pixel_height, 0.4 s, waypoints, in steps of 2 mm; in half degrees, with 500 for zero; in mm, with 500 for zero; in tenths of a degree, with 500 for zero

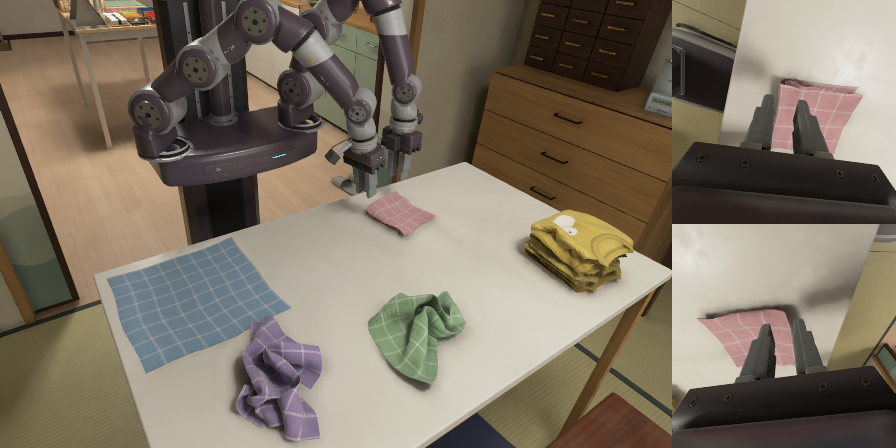R 98 561 1000, 14 99 10, -70 3 71, 24. L 188 560 1091, 1 100 -5, 71 -4 -71, 25. Base. Camera 1420, 2 56 83, 100 -4 0

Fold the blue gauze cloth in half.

R352184439499527503503 L398172441495480506503 B500500500
